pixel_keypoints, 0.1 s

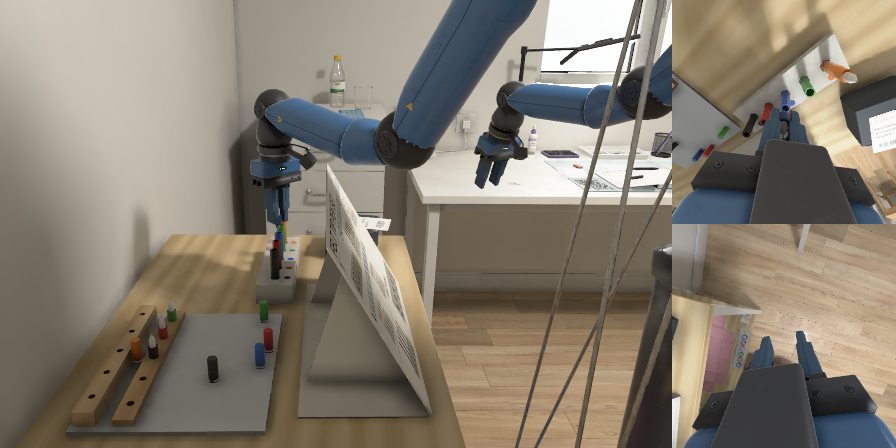R 376 -108 1406, -10 78 62, 90 -19 39, 34. L -122 -17 1186, 0 94 34, 74 -23 63, 15. Base. Camera 1345, 1 -94 -35

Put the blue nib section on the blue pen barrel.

R663371500 L440405502446486498438489506
